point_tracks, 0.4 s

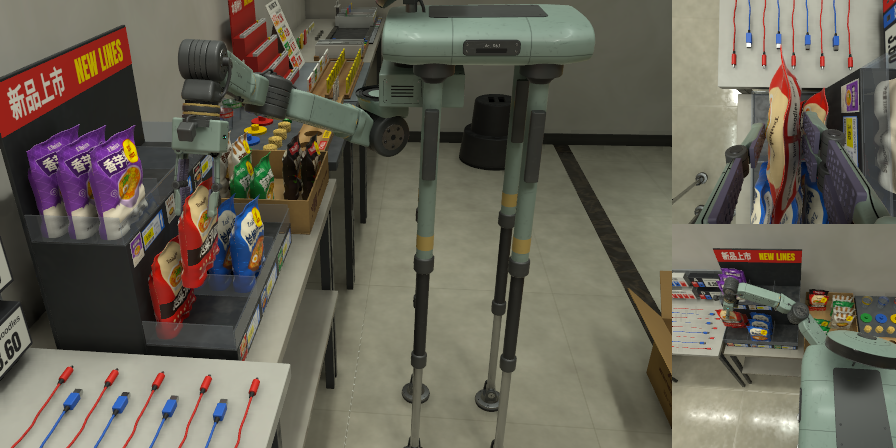R -240 -33 1112, -7 99 13, -99 -8 10, 39. Base. Camera 1568, -3 -89 -46
0: (199.5, 134.5, 1.096)
1: (213.2, 205.6, 1.109)
2: (180.1, 202.8, 1.115)
base: (0.000, 0.000, 0.000)

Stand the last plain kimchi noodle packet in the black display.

0: (202.3, 160.6, 1.120)
1: (215.1, 229.8, 1.133)
2: (184.5, 227.2, 1.139)
